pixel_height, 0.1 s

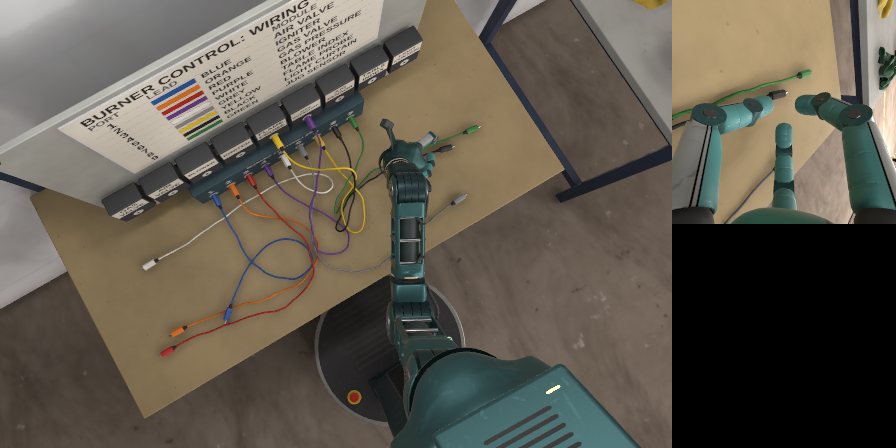R 211 1180 329, 56 68 48, 83 -44 -35, 26, tips 0 -21 152, 19 11 152, -18 10 153. Base. Camera 1281, 0 99 13, 100 0 0

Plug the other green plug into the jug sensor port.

R441138071507527499499t500500500i500500500m500500500 B500500500
